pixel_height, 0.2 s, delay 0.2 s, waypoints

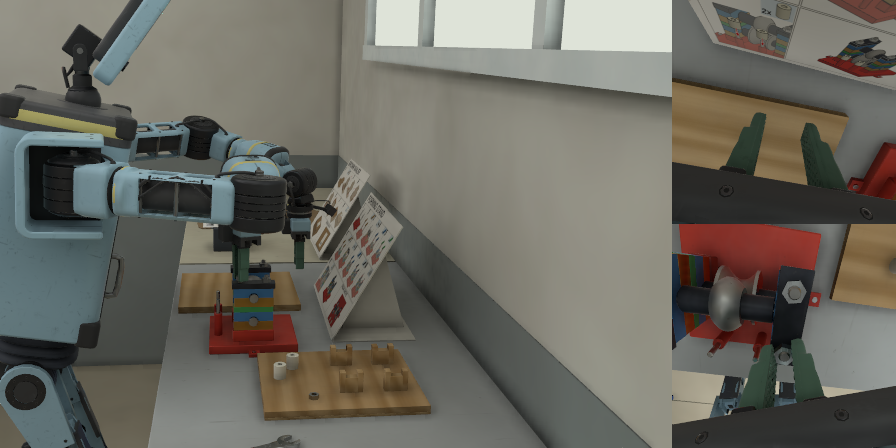R -191 482 1670, 1 100 -1, 49 -1 -87, 16. L -82 548 2024, 1 100 0, 14 0 -99, 35. Base. Camera 648, 1 22 98, 100 -3 0

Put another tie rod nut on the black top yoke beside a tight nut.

R240274165500609499493 L298261100 B500500500
